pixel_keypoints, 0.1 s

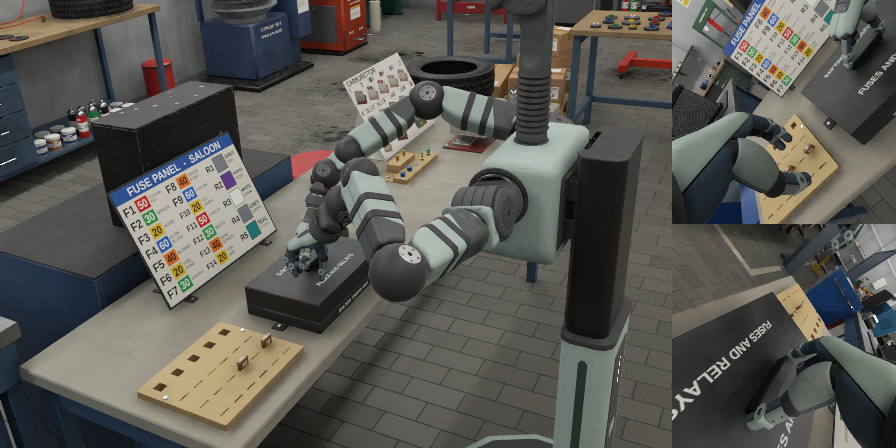R -50 80 1738, 4 89 45, -48 42 -77, 54, tips 14 -7 105, 14 82 106, 6 38 53, -8 36 47. L -54 98 1473, 6 89 44, 87 18 -47, 41, tips 13 -12 104, 20 -66 105, 5 -66 105, -8 -34 56. Base. Camera 920, -6 -89 -44

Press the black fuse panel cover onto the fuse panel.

R475481500486537500470559500t500499500i500501500m500500500r500500500 L468491500487577499459567501t500500500i500500500m500500500r500500499 B500500500
